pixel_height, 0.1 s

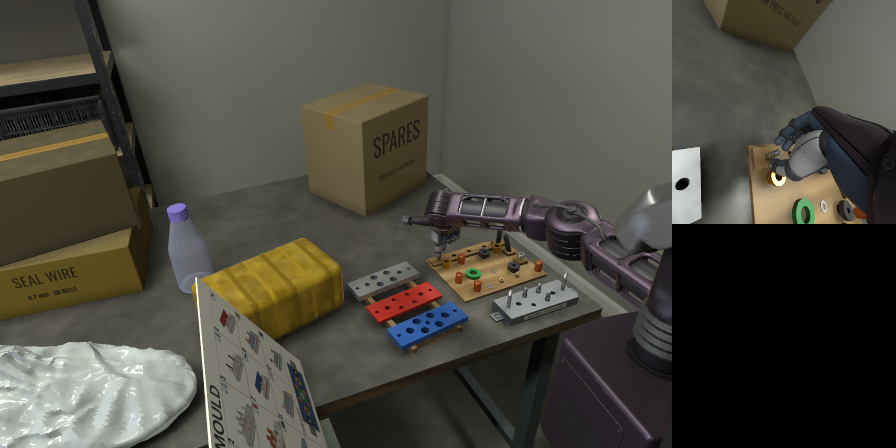R 212 693 988, 0 100 0, 34 0 94, 18, tips 12 24 104, 20 54 105, 6 54 105, -8 34 56, -18 33 50. Base. Camera 741, -4 52 85, 100 7 0

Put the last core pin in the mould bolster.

R439253033500500500501t500501500i500500500m500500500r500500499l500500500 B500500500
